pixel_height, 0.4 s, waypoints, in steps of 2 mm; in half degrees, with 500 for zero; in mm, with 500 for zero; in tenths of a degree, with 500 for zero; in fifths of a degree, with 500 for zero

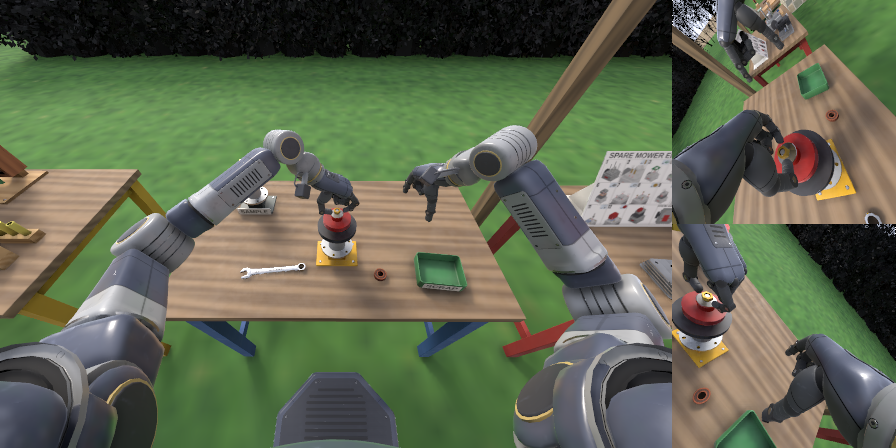R 208 408 413, 0 100 0, -34 0 94, 63, tips 15 -7 124, 15 100 125, 6 43 74, -10 40 66, -21 40 59. L 5 462 425, 0 100 0, -99 0 -17, 16, tips 17 -25 107, 17 -67 108, 6 -44 64, -10 -42 57, -22 -41 52. Base. Head 0 50. Camera 1474, 0 77 64, 100 0 0

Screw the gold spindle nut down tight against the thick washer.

R416201533500500500499t500500500i500500500m500500500r500500500l500500500 L337212506500500500536t498524517i497473517m500500509r501501507l501503506 B500500500
